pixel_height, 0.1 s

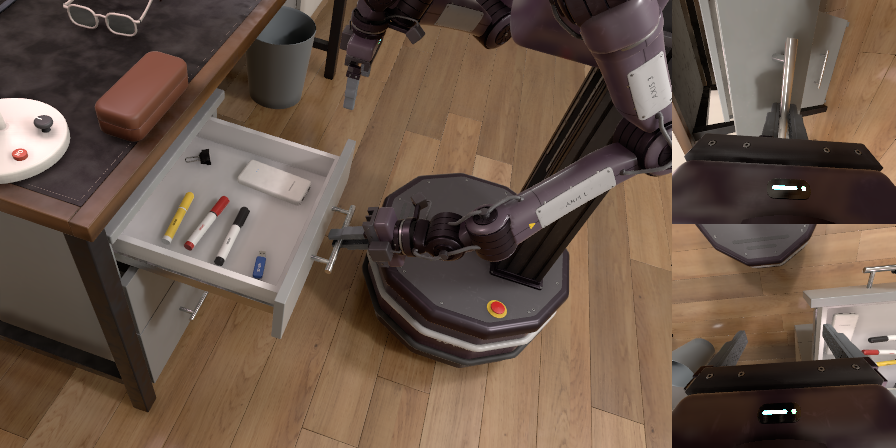R 128 627 898, 0 100 0, -29 0 -96, 110. L 108 778 627, -85 46 26, 44 89 -14, 12. Camera 802, 10 76 64, 99 -13 0

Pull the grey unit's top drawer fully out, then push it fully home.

R357085175500500500500 L363246023500500500488
